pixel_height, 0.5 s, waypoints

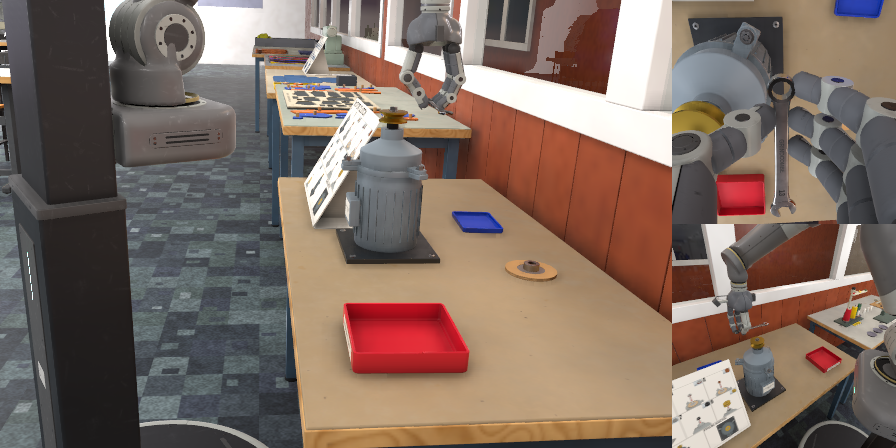R 210 159 1392, 5 100 2, 100 -5 4, 7, tips 0 -18 175, 30 14 178, 0 12 178, -30 14 178. Base. Camera 488, 1 31 95, 100 -4 0

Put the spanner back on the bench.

R454143260503503503493t500517493i500488495m500491496r500490496 B500500500
